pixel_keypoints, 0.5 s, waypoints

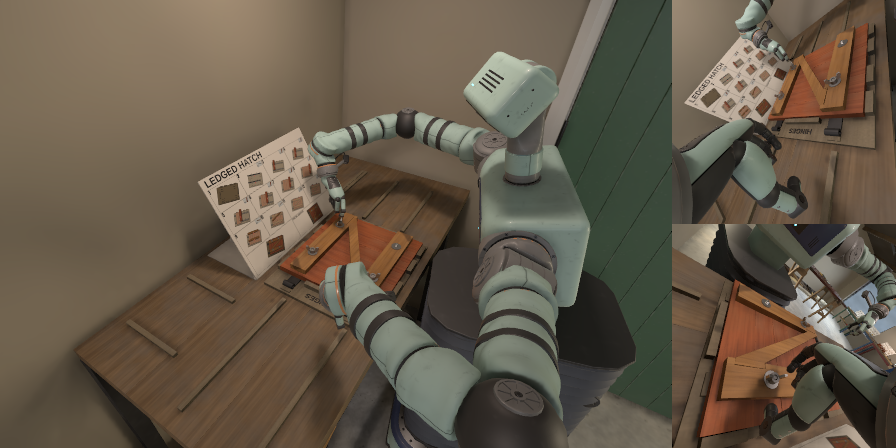R 3 -37 1102, -2 80 60, 34 57 -74, 31, tips 13 9 93, 13 69 92, 6 36 62. L -7 185 738, -1 80 60, 38 56 -74, 27, tips 13 -12 91, 13 -67 91, 6 -37 62. Base. Camera 713, 1 -80 -60

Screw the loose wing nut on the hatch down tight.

R504437485500483483505494489t499502497i500497500m500500500 L496569500499642503492621497t501500500i500500500m500500500 B500500500
